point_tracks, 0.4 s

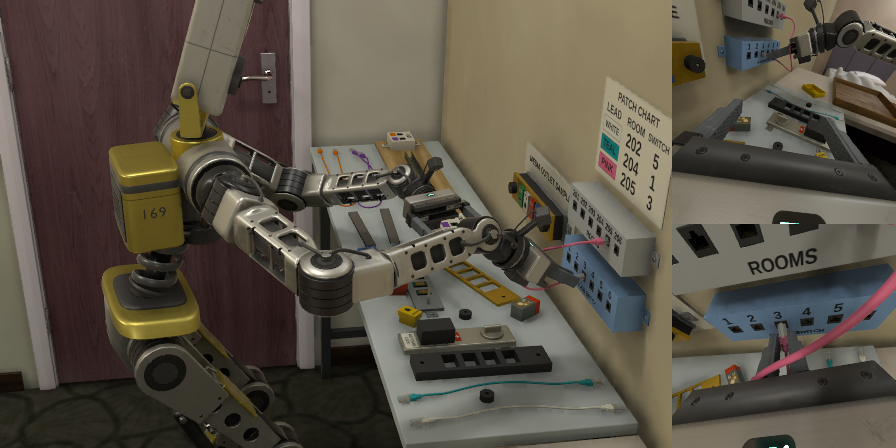R 410 94 1606, 83 36 43, 27 41 -87, 12. L 241 15 1814, 44 51 -74, -89 19 -40, 110. Base. Camera 939, 0 -91 -42
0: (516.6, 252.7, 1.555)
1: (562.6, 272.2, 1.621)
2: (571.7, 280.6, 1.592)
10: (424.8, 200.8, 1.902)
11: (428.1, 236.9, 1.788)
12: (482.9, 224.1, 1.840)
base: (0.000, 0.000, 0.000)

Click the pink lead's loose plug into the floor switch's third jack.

0: (517.0, 247.3, 1.564)
1: (563.6, 270.9, 1.624)
2: (570.7, 278.4, 1.598)
10: (425.2, 201.0, 1.902)
11: (428.4, 237.2, 1.788)
12: (483.2, 224.4, 1.840)
